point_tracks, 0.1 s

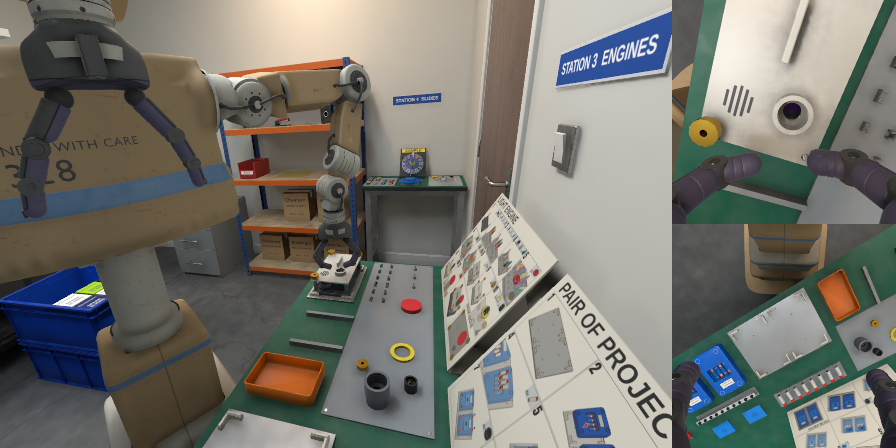R -223 -40 325, 6 94 34, 75 -27 60, 126, tips 0 -74 146, 0 74 147. L 5 128 874, 7 94 34, 99 -9 5, 31, tips 0 24 130, 0 -23 131. Base. Camera 1287, -7 -94 -34
0: (87.4, 59.6, 0.284)
1: (33.6, 201.3, 0.281)
2: (196.1, 173.9, 0.369)
3: (0.000, -0.074, 0.146)
4: (0.000, 0.074, 0.147)
10: (333.9, 228.5, 0.833)
11: (345.6, 266.7, 0.875)
12: (327.8, 268.4, 0.873)
13: (0.000, 0.024, 0.130)
14: (0.000, -0.023, 0.131)
base: (0.000, 0.000, 0.000)

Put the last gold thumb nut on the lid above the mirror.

0: (87.2, 59.7, 0.284)
1: (33.4, 201.5, 0.281)
2: (196.0, 174.0, 0.369)
10: (337.5, 236.4, 0.777)
11: (349.6, 276.3, 0.822)
12: (330.9, 279.0, 0.815)
13: (0.000, 0.025, 0.131)
14: (0.000, -0.024, 0.131)
